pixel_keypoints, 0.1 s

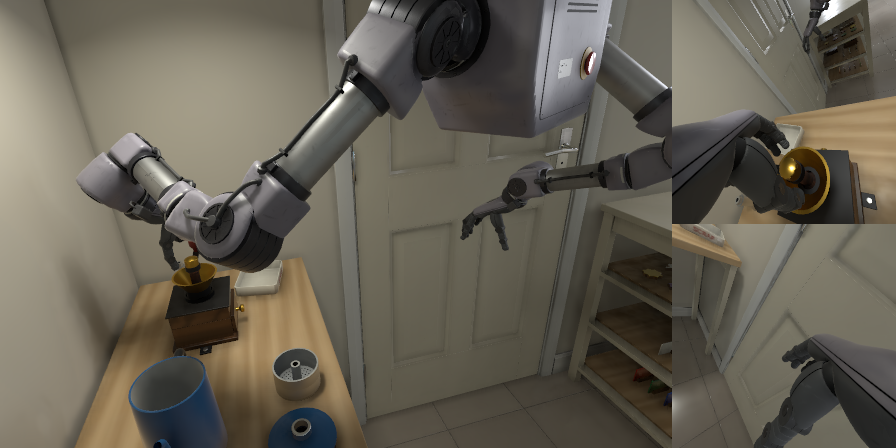R 412 45 1081, 7 91 41, -69 -25 68, 96, tips 15 -12 123, 26 105 124, 5 106 125, -16 106 122, -40 102 103. L -307 69 818, 7 91 40, -63 35 -69, 55, tips 15 -12 125, 24 -83 126, 5 -81 125, -11 -40 66, -27 -37 60. Base. Camera 1360, -7 -91 -41

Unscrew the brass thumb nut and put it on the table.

R650463500 L342471502340560505369541499t500497500i500503500m500505500r500500500l500501499 B500500500
